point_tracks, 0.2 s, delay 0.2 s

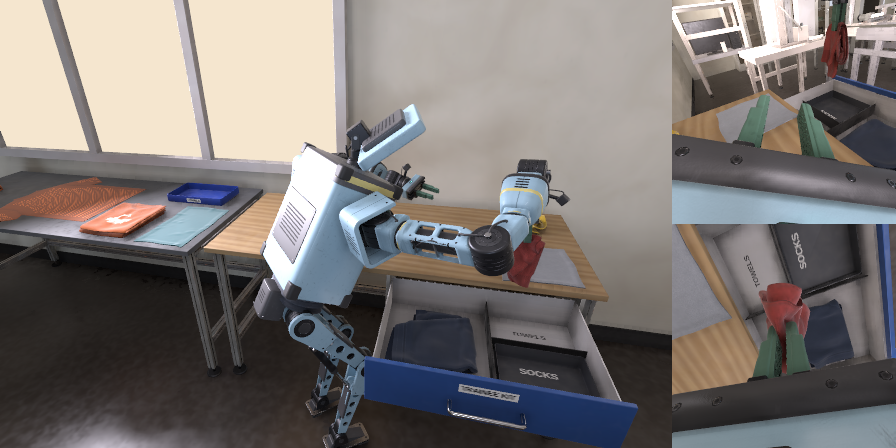R 580 41 1168, 14 90 41, -38 43 -82, 7. L 398 -124 1580, 71 33 -62, -65 63 -42, 33. Base. Camera 1031, -3 -90 -44
0: (529.1, 199.8, 1.119)
1: (526.3, 234.4, 1.179)
2: (526.5, 238.6, 1.157)
10: (408.0, 184.6, 1.654)
11: (428.8, 196.5, 1.569)
12: (435.8, 188.8, 1.591)
base: (0.000, 0.000, 0.000)

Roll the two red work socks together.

0: (516.9, 182.2, 1.149)
1: (515.3, 216.4, 1.211)
2: (514.8, 220.3, 1.190)
10: (408.0, 184.3, 1.654)
11: (428.3, 196.3, 1.567)
12: (436.1, 188.6, 1.593)
